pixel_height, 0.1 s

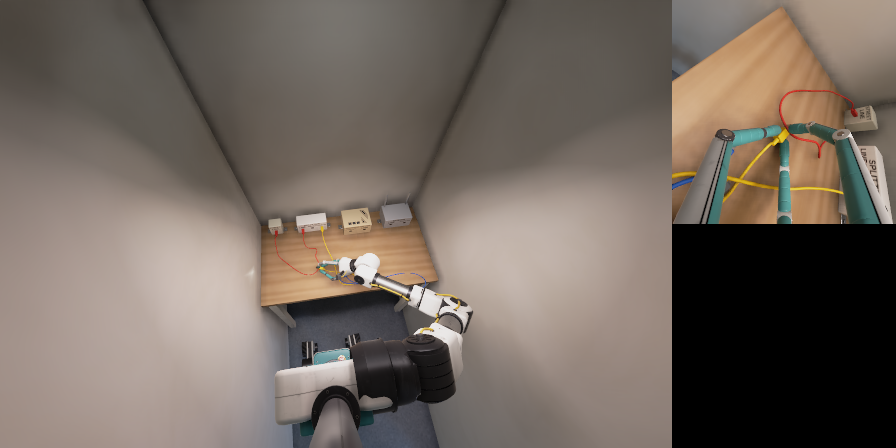R -78 1204 447, -75 64 18, -11 -39 91, 15, tips 0 -12 200, 13 7 199, -13 8 200. Base. Camera 1226, 0 86 51, 100 0 0

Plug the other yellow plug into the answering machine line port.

R324267031500500500485t500515495i488493494m518489493 B500500500
